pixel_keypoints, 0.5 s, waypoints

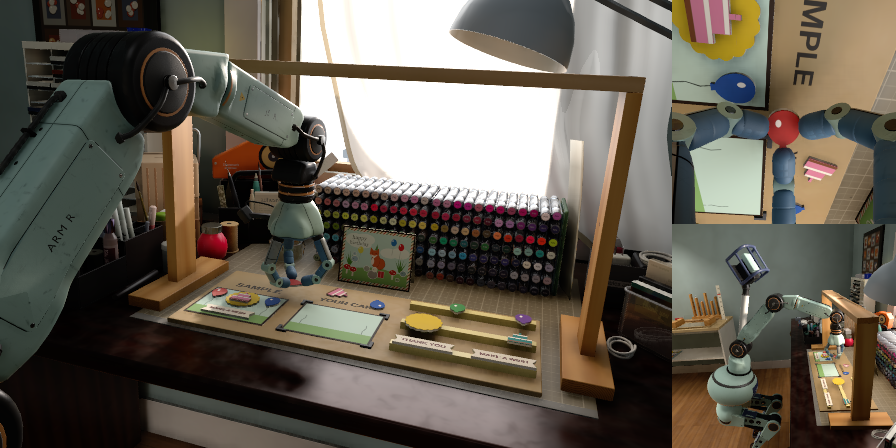R -71 102 981, -4 96 27, 68 -18 71, 25, tips 0 -21 133, 18 10 133, -17 10 133. Base. Camera 408, 4 -96 -28

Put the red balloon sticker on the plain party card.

R466493475455596490473595462t500507496i492495495m507496496 B500500500
